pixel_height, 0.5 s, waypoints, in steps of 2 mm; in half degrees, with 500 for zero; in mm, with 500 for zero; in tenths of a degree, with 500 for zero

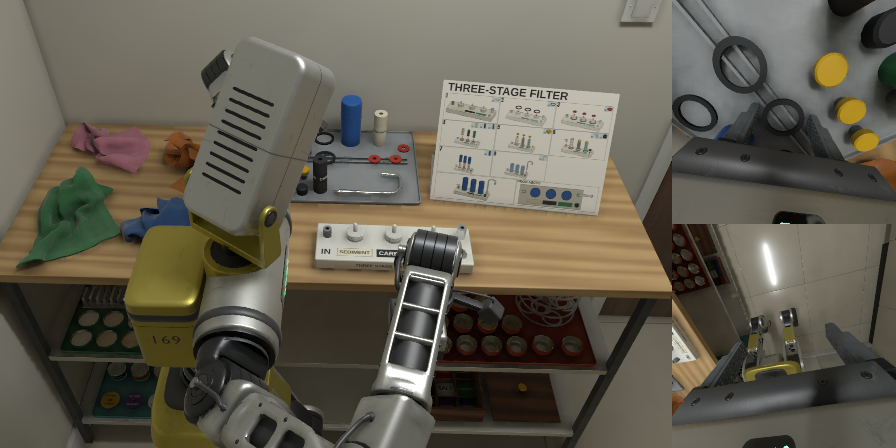R 124 769 530, 0 100 0, -1 0 -100, 110. L -93 1065 1384, 0 100 0, -76 0 -65, 66. Base. Camera 1938, 1 69 72, 100 -1 0

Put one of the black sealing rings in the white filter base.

L296150444500500500480 B500500500
